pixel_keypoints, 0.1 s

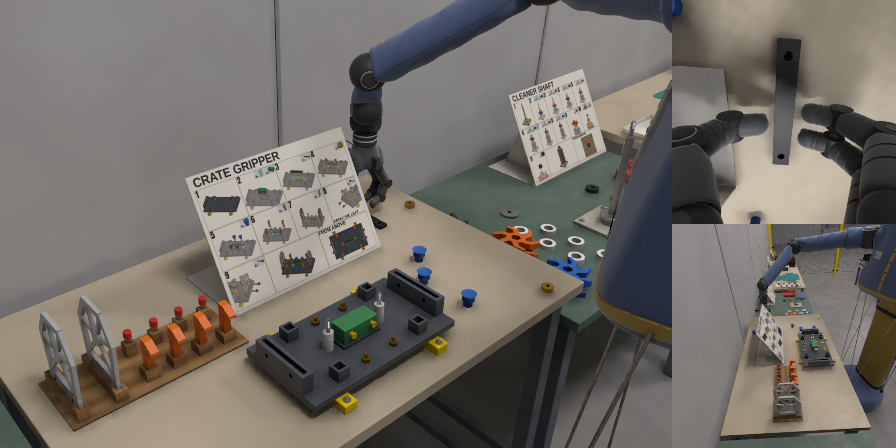R 65 -44 1853, -2 87 49, 74 -31 59, 31, tips 0 -28 159, 15 26 160, -15 26 160. Base. Camera 919, 1 -86 -50

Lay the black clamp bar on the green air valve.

R526419505518485506531478504t500500500i500500501m500500500 B500500500
